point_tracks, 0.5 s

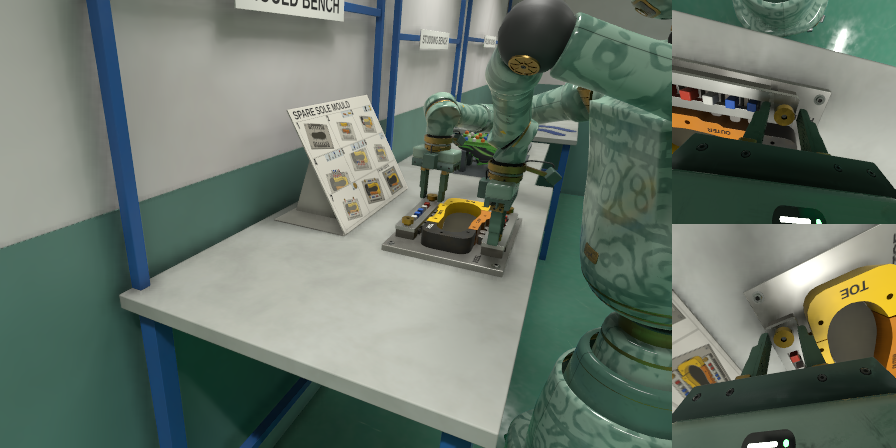R 247 -74 1157, -3 93 37, 79 24 -56, 38. L 325 23 921, -2 93 36, -47 31 -82, 38. Base. Camera 409, 3 -93 -37
0: (436.5, 147.6, 1.113)
1: (421.1, 191.7, 1.173)
2: (441.8, 196.4, 1.141)
10: (503.8, 177.4, 0.877)
11: (491.7, 239.2, 0.897)
12: (496.9, 229.7, 0.945)
base: (0.000, 0.000, 0.000)

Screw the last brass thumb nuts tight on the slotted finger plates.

0: (443.4, 119.4, 1.098)
1: (423.2, 164.9, 1.163)
2: (453.1, 170.1, 1.121)
10: (508.8, 147.9, 0.856)
11: (495.3, 213.4, 0.866)
12: (502.3, 202.1, 0.932)
